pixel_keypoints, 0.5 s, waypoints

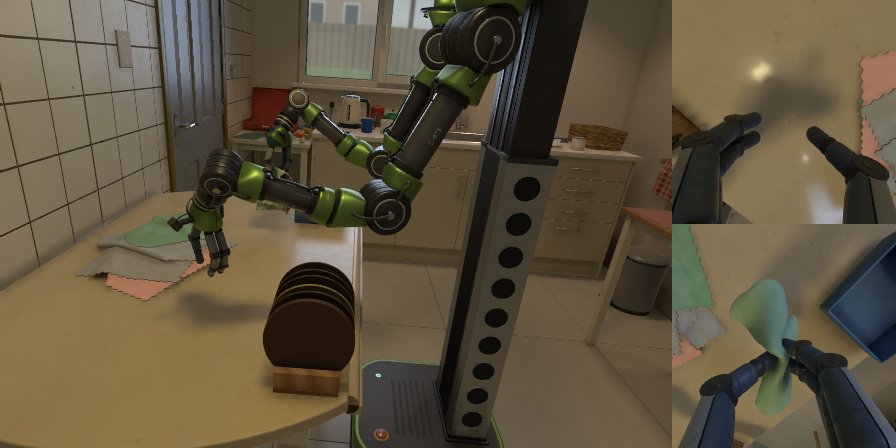R -193 -177 1393, -7 93 35, 72 -19 66, 0, tips 0 -14 144, 12 3 147, -12 4 147. L -290 88 934, -7 93 36, -72 -30 62, 50, tips 0 34 145, 12 -33 147, -12 -33 147. Base. Camera 1342, 6 -93 -36

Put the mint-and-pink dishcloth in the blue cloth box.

R453363594449411596452411587t500525487i500478487m500480489 L369482500363547502381566498t500500500i500500500m500499501
